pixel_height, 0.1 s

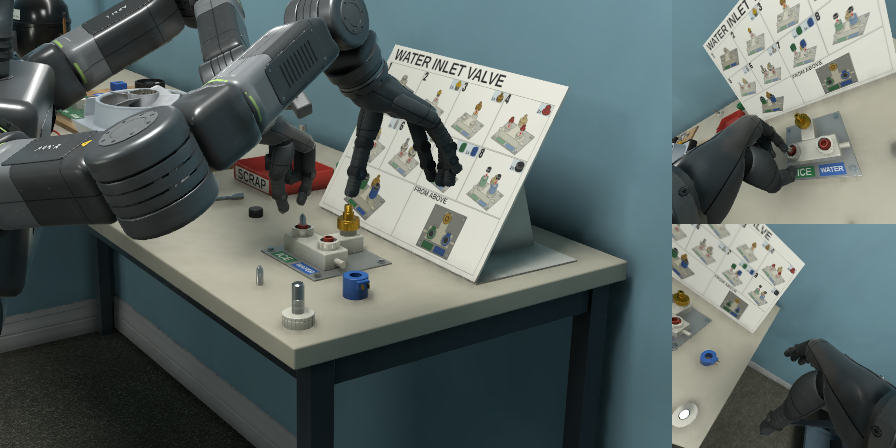R 73 362 1275, 0 100 0, 85 0 52, 96, tips 15 -12 123, 21 106 124, 4 106 125, -13 107 122, -28 104 102. L -58 471 1548, 1 100 2, -59 3 -81, 13, tips 15 -27 124, 15 -66 125, 6 -43 74, -10 -40 65, -21 -39 60. Camera 564, 0 31 95, 100 -1 0

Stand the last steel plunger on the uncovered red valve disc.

R394180201 L275213089500500501501t500500500i500500500m500500500r500500500l500500500
